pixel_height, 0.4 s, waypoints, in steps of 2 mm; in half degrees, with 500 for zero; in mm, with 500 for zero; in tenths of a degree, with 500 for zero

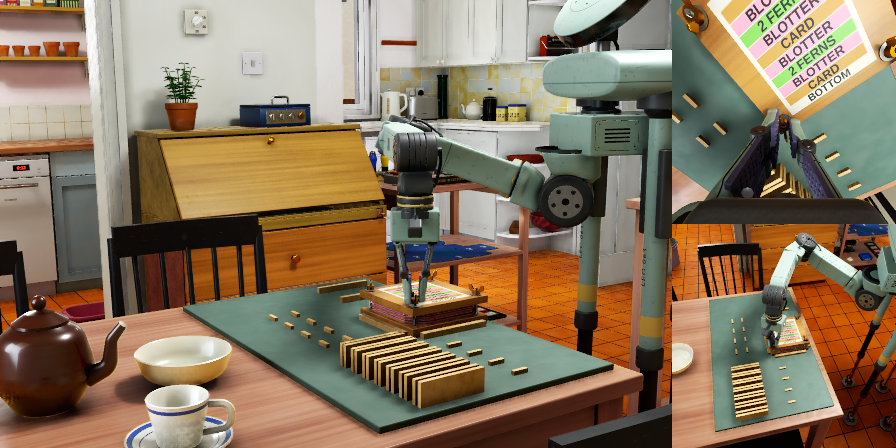R 133 356 1395, 0 100 0, 99 0 -10, 11. Base. Camera 1199, 0 16 99, 100 2 0

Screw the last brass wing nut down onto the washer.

R413291421499610500489 B500500500
